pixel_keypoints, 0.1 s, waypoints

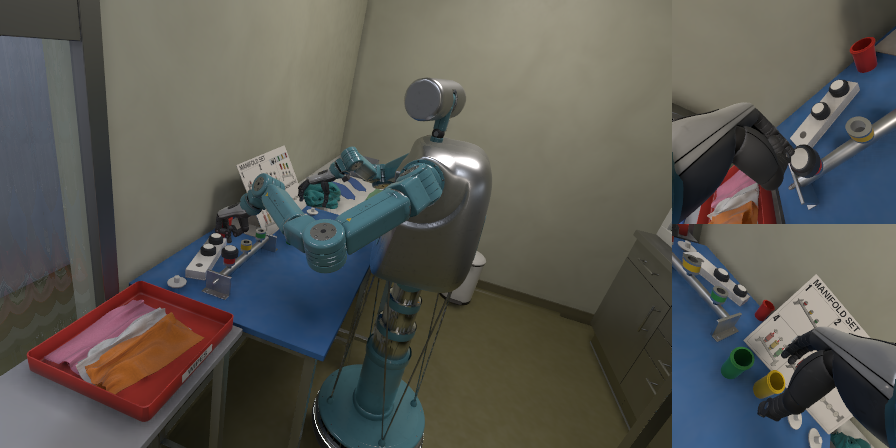R -88 -89 1498, -23 88 42, -96 -27 4, 75, tips 15 2 124, 21 92 125, 4 92 125. L -313 46 1150, -19 89 41, 95 27 -14, 0, tips 21 -44 80, 17 -49 125, 6 -44 75. Base. Camera 724, 17 -89 -41

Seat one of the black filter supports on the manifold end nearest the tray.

R483421500488469500464459500t500500500i500500500m500500500 L396471502396527503390524503t500500500i500501500m500500500 B500499500
